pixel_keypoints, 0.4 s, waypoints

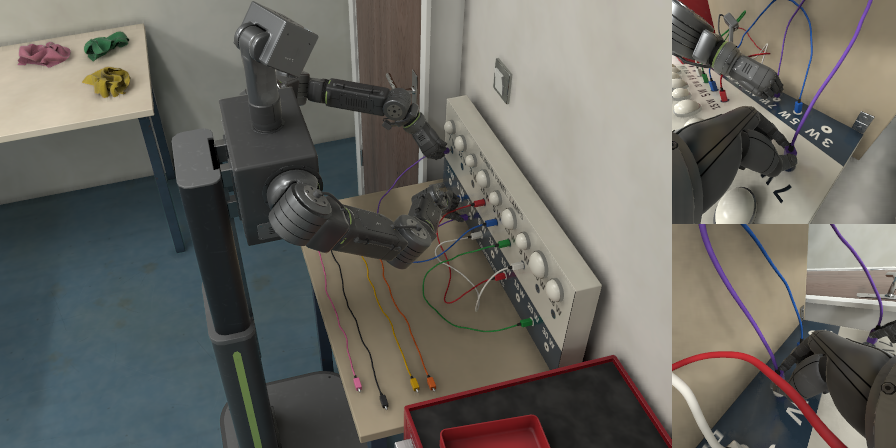R 342 -19 2068, 77 44 47, -23 -50 83, 2, tips 13 29 104, 13 49 105, 6 38 53, -8 36 47, -18 35 43. L 296 -206 2105, 67 14 73, -24 -89 38, 2, tips 13 -30 104, 14 -50 105, 5 -38 53, -8 -36 47, -18 -35 43. Base. Camera 1440, -6 -74 -67

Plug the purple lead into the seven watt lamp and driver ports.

R592458500623489501621486498t503524489i505477489m500500500r500500500l500500500 L579376500603387499604393501t504475488i505526487m500500501r500500500l500500500
